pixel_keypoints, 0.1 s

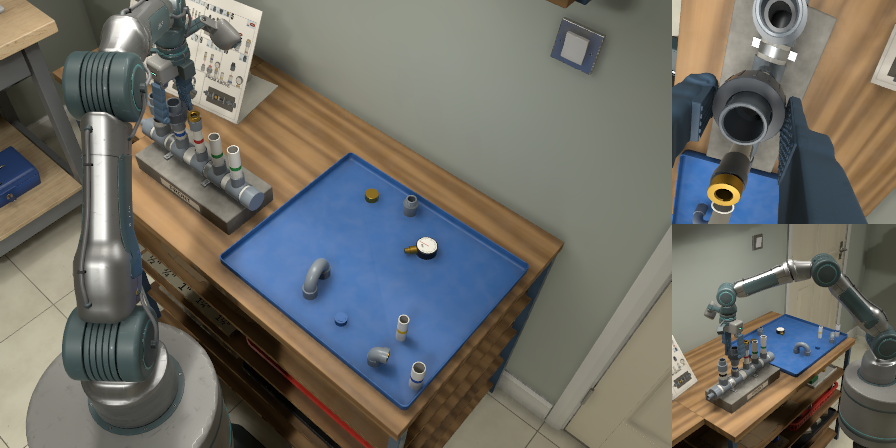R -348 -274 1511, -2 63 78, 62 -61 50, 56. Base. Camera 1209, 1 -63 -78

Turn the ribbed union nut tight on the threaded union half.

R341260498337333502363316495 B500500500
